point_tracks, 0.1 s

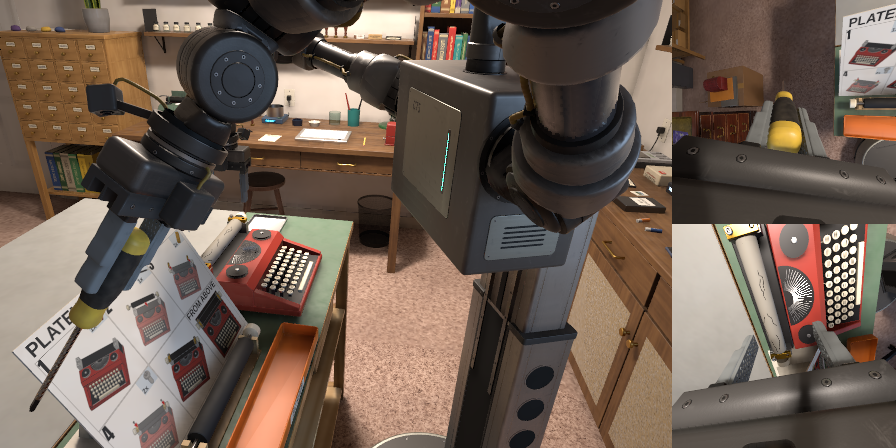R -261 -69 1111, -2 90 43, 99 8 -13, 70. L -205 46 413, -54 84 12, 32 7 95, 29. Base. Camera 1472, 2 -90 -44
0: (223.1, 146.3, 1.059)
1: (209.9, 193.0, 1.117)
2: (245.2, 195.8, 1.105)
10: (173.7, 161.1, 0.399)
11: (128.2, 273.4, 0.436)
12: (85.7, 275.4, 0.390)
base: (0.000, 0.000, 0.000)

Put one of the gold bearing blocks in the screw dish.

0: (222.4, 147.4, 1.055)
1: (209.1, 194.2, 1.113)
2: (244.6, 197.1, 1.101)
10: (173.9, 161.3, 0.398)
11: (116.7, 274.3, 0.422)
12: (99.2, 275.1, 0.403)
